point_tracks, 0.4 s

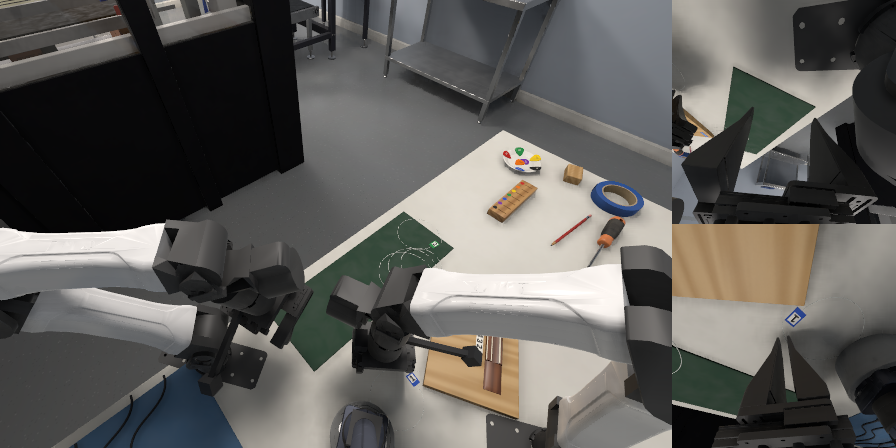R 119 256 597, -3 65 76, -6 76 -65, 10. L -118 186 578, 25 39 89, -84 -37 40, 75. Camera 642, 0 -65 -76
0: (414.6, 338.3, 0.506)
1: (399.7, 354.9, 0.607)
2: (400.9, 372.0, 0.588)
10: (232.7, 319.1, 0.472)
11: (248.5, 315.3, 0.597)
12: (289.4, 342.1, 0.560)

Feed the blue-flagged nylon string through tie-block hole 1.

0: (413.4, 341.2, 0.512)
1: (398.4, 357.4, 0.613)
2: (400.0, 374.4, 0.593)
10: (232.8, 319.1, 0.472)
11: (248.6, 315.4, 0.597)
12: (289.5, 342.2, 0.559)
